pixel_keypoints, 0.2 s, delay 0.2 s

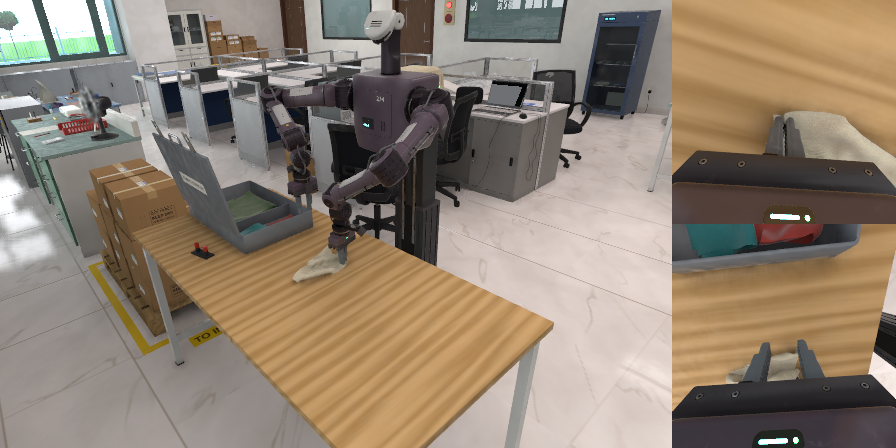R -124 -60 1717, 5 90 44, 77 -32 55, 35. L 28 139 1654, 5 89 45, -60 39 -70, 3. Base. Camera 1674, -5 -89 -44

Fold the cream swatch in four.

R465434500 L506511498506554501508552496 B500500500
